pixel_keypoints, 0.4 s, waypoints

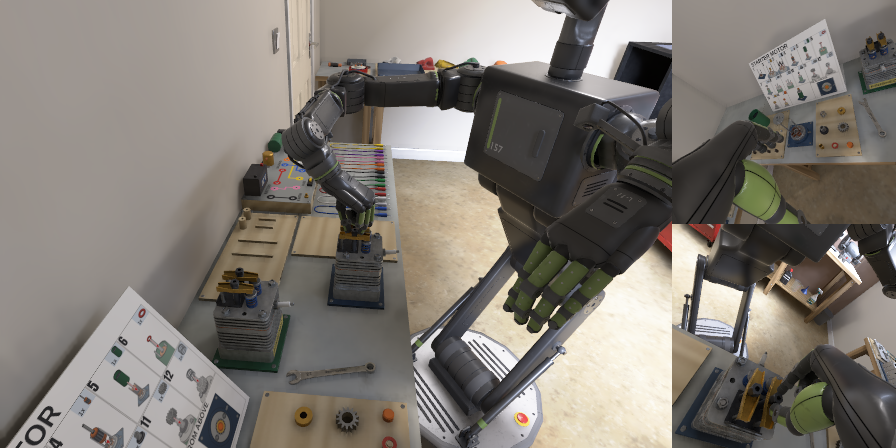R 40 8 832, -1 83 56, 97 14 -18, 4, tips 15 33 125, 15 61 126, 6 44 74, -10 41 66, -22 40 59. L 253 79 450, -2 82 57, 90 -23 36, 96, tips 15 12 123, 21 -106 124, 4 -106 125, -13 -107 122, -28 -104 102. Base. Camera 652, 2 -83 -56

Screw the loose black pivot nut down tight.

R520431500514503502521507499t501510497i502488496m500500499r500500498l501500499 L755468500 B500500500
